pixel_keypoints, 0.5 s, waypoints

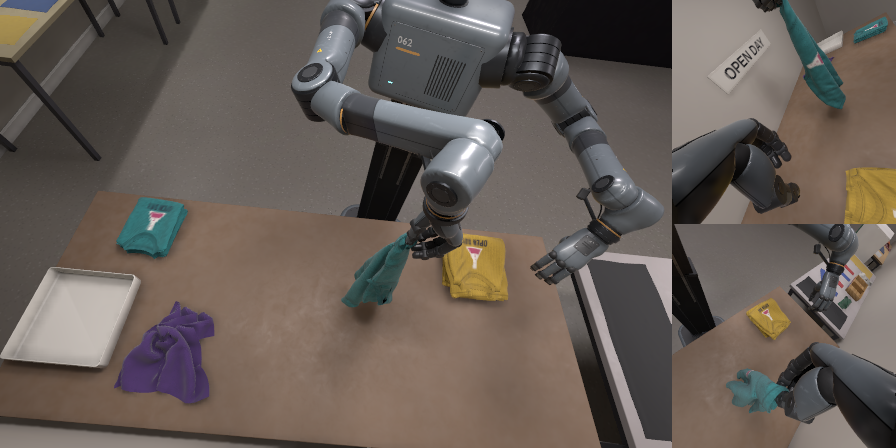R 150 31 618, -50 45 74, 86 22 46, 0, tips 16 45 121, 25 58 125, 6 58 124, -13 53 121. L 536 104 813, -8 49 87, 78 -51 36, 31, tips 17 -23 124, 26 -70 125, 6 -71 124, -15 -71 121. Base. Camera 1085, 7 -49 -87

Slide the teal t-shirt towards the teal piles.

R637475534588530511595529516t504520491i499483493m500493497r500500500 L738522517708546513699560516t500500500i500500500m500500500r500500500 B500500500
